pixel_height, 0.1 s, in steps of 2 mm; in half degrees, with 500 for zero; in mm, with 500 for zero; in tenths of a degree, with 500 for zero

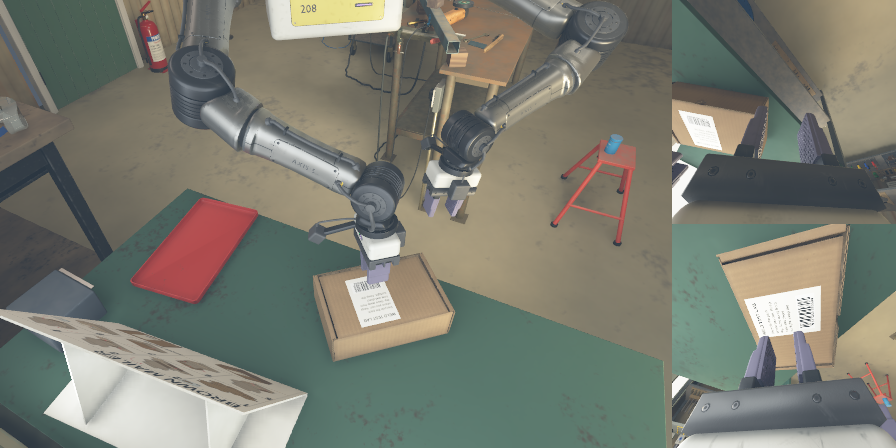R 65 608 506, 2 100 -8, -25 8 96, 25. L 216 615 682, -14 99 -3, 97 14 19, 40. Base. Camera 1605, -1 70 72, 100 1 0

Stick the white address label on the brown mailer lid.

R368241517494500497535 L440206495 B500500500
